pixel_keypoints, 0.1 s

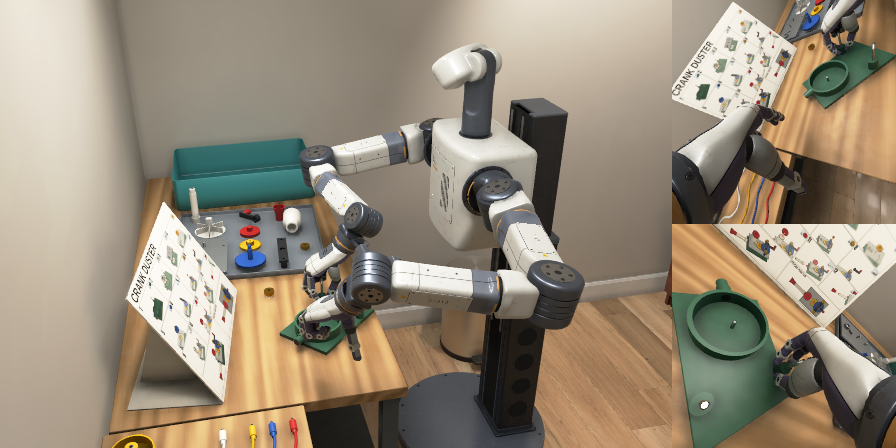R -32 180 1625, 2 89 46, -99 9 -12, 8, tips 15 35 123, 27 56 125, 3 59 124, -10 40 60, -21 40 54. L -7 233 1292, 2 89 46, 78 27 -57, 96, tips 15 12 123, 23 -106 124, 6 -106 125, -10 -40 66, -22 -39 60. Base. Camera 926, -2 -89 -45

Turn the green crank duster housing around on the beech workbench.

R483544500490606499481607500t505537481i493483492m502484492r500500499l500500499 L494599500t500500500i500500500r500500500l500500500 B500500500
